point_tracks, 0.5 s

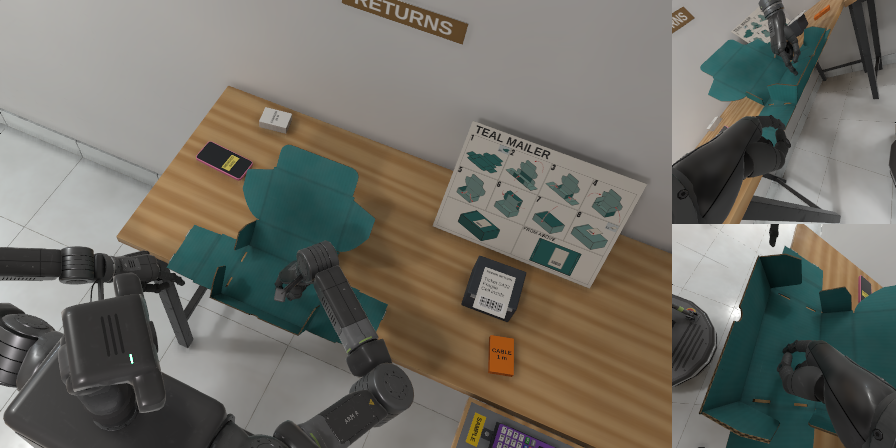R -82 180 1562, 20 70 69, -70 -39 60, 0, tips 33 78 95, 29 110 121, 5 40 64, -10 38 59, -22 38 55. L -429 152 1561, 7 48 88, -91 38 -13, 0, tips 32 -78 95, 29 -110 121, 5 -40 64, -10 -38 59, -22 -38 54. Base. Camera 2257, 5 -53 -85
0: (287.6, 265.9, 1.479)
1: (303.1, 300.9, 1.556)
2: (297.5, 297.0, 1.568)
3: (0.033, 0.078, 0.095)
4: (0.029, 0.110, 0.121)
5: (0.005, 0.040, 0.064)
6: (-0.010, 0.038, 0.059)
7: (-0.022, 0.038, 0.055)
10: (136.9, 266.0, 1.456)
11: (149.8, 289.0, 1.560)
12: (157.8, 285.6, 1.563)
13: (0.032, -0.078, 0.095)
14: (0.029, -0.110, 0.121)
15: (0.005, -0.040, 0.064)
16: (-0.010, -0.038, 0.059)
17: (-0.022, -0.038, 0.054)
base: (0.000, 0.000, 0.000)

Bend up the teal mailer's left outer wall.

0: (287.5, 267.7, 1.485)
1: (304.1, 303.1, 1.559)
2: (298.5, 299.4, 1.572)
4: (0.026, 0.106, 0.123)
6: (-0.010, 0.037, 0.059)
10: (124.4, 292.9, 1.445)
11: (138.4, 314.2, 1.549)
12: (146.3, 310.2, 1.552)
17: (-0.022, -0.037, 0.055)
